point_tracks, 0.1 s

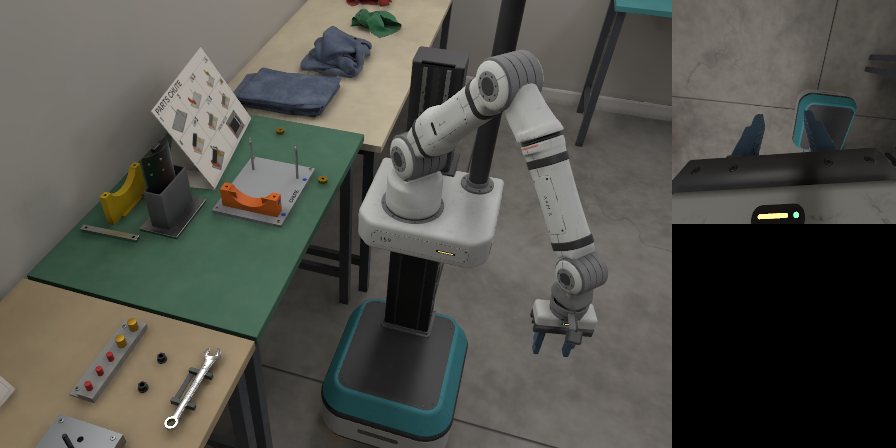R 442 255 1219, 0 75 66, -99 -8 8, 49. Base. Camera 1134, 0 -75 -66
0: (565.3, 308.9, 1.140)
1: (567.4, 348.9, 1.216)
2: (533.1, 345.7, 1.221)
base: (0.000, 0.000, 0.000)

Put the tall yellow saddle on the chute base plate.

0: (564.6, 309.0, 1.139)
1: (566.8, 349.0, 1.215)
2: (532.5, 345.9, 1.221)
base: (0.030, -0.002, -0.070)
